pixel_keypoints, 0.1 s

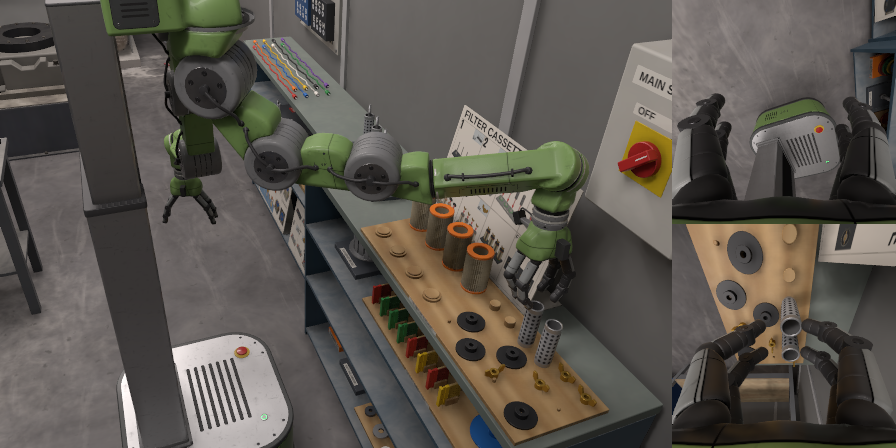R 371 129 1101, 1 88 47, 93 -18 32, 39, tips 18 -28 146, 18 28 147, -18 28 146, -18 -28 147. L -455 -23 1852, -3 82 57, 100 2 1, 126, tips 18 74 147, 18 -74 147, -18 -74 147, -18 74 147. Base. Camera 1622, 3 -82 -57

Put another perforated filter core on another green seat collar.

R710526509688612509711604507t500505500i500495500m500496500r500505500 L350439500378489500331487500 B500500500
